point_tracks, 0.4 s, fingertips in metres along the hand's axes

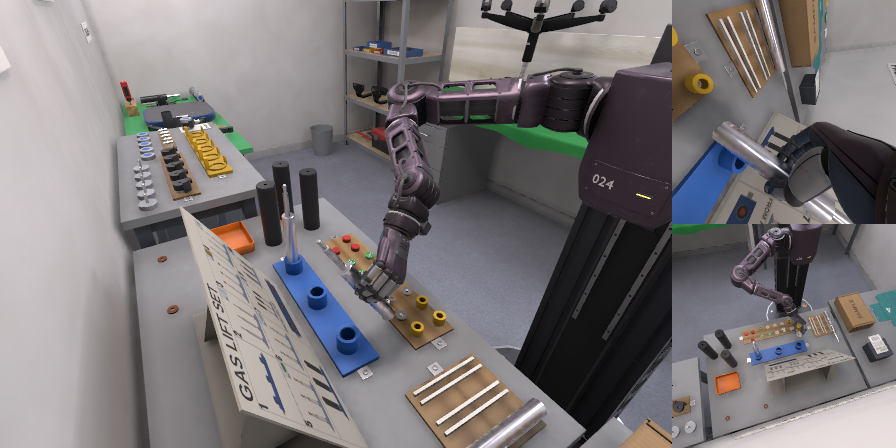R 53 117 610, -67 64 36, 17 61 -77, 21, tips 15 21 105, 19 55 106, 4 54 105, -10 53 102, -22 53 92. Base. Camera 561, -2 -84 -54
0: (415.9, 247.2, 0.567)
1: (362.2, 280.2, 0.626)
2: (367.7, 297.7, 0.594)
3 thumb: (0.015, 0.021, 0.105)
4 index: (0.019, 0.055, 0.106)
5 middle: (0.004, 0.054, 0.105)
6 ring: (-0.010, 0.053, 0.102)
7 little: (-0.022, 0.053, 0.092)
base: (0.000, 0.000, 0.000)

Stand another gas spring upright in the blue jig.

0: (395.9, 237.6, 0.609)
1: (337.3, 260.6, 0.650)
2: (338.3, 270.2, 0.629)
3 thumb: (0.014, 0.051, 0.093)
4 index: (0.017, 0.037, 0.100)
5 middle: (0.004, 0.046, 0.102)
6 ring: (-0.010, 0.049, 0.101)
7 little: (-0.022, 0.051, 0.091)
